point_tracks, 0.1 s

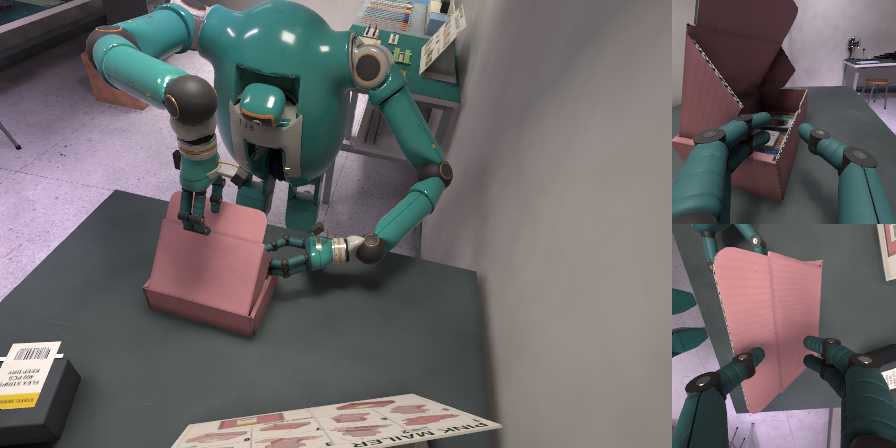R -242 -15 735, -13 72 69, -23 65 -72, 42, tips 0 -30 146, 12 29 146, -12 29 146. L -154 71 879, -100 6 -7, -9 -59 81, 30, tips 0 24 145, 12 -23 146, -12 -23 146. Base. Camera 1558, 12 -72 -68
0: (199.6, 163.1, 0.652)
1: (214.3, 205.1, 0.757)
2: (198.8, 226.1, 0.712)
3: (0.000, -0.030, 0.146)
4: (0.012, 0.029, 0.146)
5: (-0.012, 0.029, 0.146)
10: (319.7, 251.1, 0.888)
11: (267.3, 247.4, 0.900)
12: (266.1, 261.7, 0.859)
13: (0.000, 0.024, 0.145)
14: (0.012, -0.023, 0.146)
15: (-0.012, -0.023, 0.146)
base: (0.000, 0.000, 0.000)

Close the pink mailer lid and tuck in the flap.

0: (200.2, 162.7, 0.655)
1: (214.8, 204.6, 0.760)
2: (199.4, 225.5, 0.715)
4: (0.012, 0.028, 0.147)
5: (-0.012, 0.029, 0.147)
10: (318.8, 252.2, 0.887)
11: (266.4, 248.6, 0.899)
12: (265.2, 262.9, 0.859)
13: (0.000, 0.025, 0.145)
